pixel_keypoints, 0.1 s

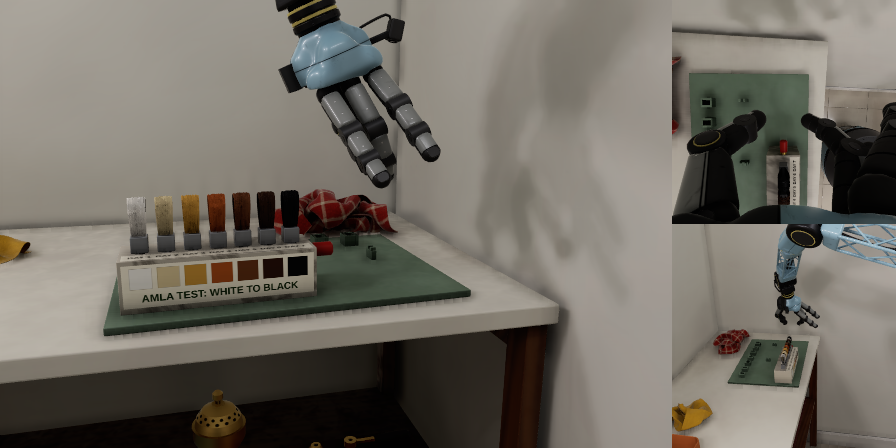R 48 -81 718, 39 87 29, 25 21 -95, 48, tips 0 -37 176, 30 124 157, 0 34 178, -30 122 160. Camera 246, 0 -98 -22

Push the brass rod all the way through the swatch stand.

done
